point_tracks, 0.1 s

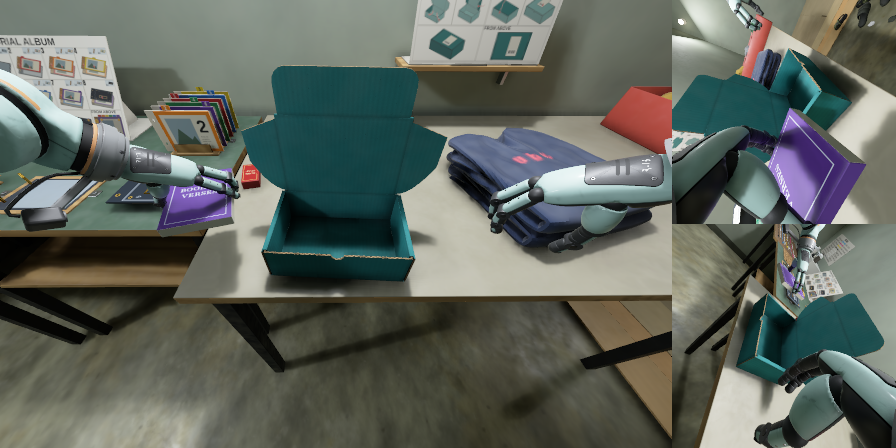R 229 12 268, 9 57 81, -83 -41 38, 48, tips 12 9 105, 18 69 105, 4 69 105. L -224 -42 373, -8 34 94, -96 22 -16, 81, tips 13 16 100, 18 -94 102, 4 -92 104. Base. Head -1 25. Camera 1172, 1 -69 -73
0: (622.2, 148.1, 0.170)
1: (561.2, 245.7, 0.255)
2: (495.5, 221.7, 0.281)
3: (0.012, 0.009, 0.105)
4: (0.018, 0.069, 0.105)
5: (0.004, 0.069, 0.105)
10: (150.9, 152.4, 0.261)
11: (168.0, 204.1, 0.365)
12: (231.9, 191.9, 0.381)
13: (0.013, 0.016, 0.100)
14: (0.018, -0.094, 0.102)
15: (0.004, -0.092, 0.104)
base: (0.000, 0.000, 0.000)
head: (-0.016, 0.442)

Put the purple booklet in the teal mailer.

0: (623.0, 148.1, 0.170)
1: (561.7, 245.9, 0.254)
2: (495.6, 221.7, 0.280)
4: (0.018, 0.070, 0.105)
10: (190.7, 157.5, 0.261)
11: (199.8, 206.8, 0.368)
12: (261.9, 197.2, 0.379)
13: (0.012, 0.008, 0.102)
14: (0.018, -0.076, 0.107)
15: (0.004, -0.084, 0.105)
